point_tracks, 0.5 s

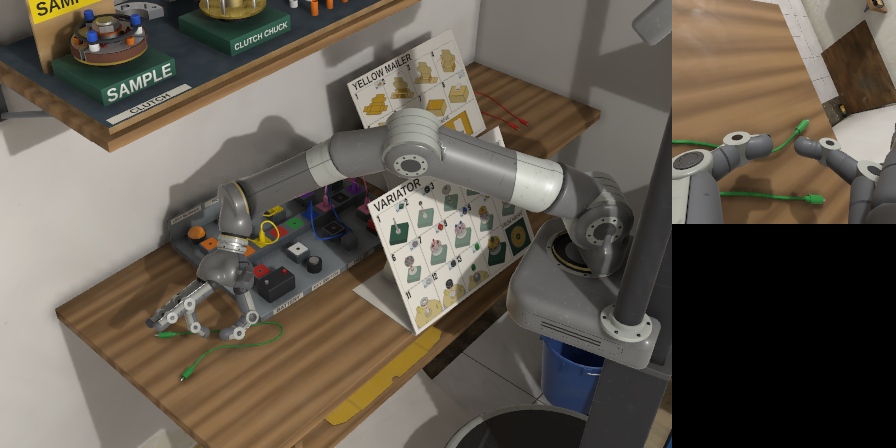R -244 226 1637, -19 98 -6, -85 -19 -49, 22, tips 0 -24 158, 30 124 157, 0 21 160, -30 122 159. Base. Camera 2116, -1 -78 -63
0: (224.7, 277.0, 1.644)
1: (222.6, 337.5, 1.647)
2: (203.2, 334.8, 1.627)
3: (0.000, -0.024, 0.158)
4: (0.030, 0.124, 0.157)
5: (0.000, 0.021, 0.160)
6: (-0.030, 0.122, 0.159)
base: (0.000, 0.000, 0.000)

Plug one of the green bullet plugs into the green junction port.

0: (230.9, 292.3, 1.667)
1: (210.3, 349.6, 1.635)
2: (192.2, 339.9, 1.643)
4: (0.030, 0.125, 0.157)
5: (0.000, 0.022, 0.160)
6: (-0.030, 0.125, 0.156)
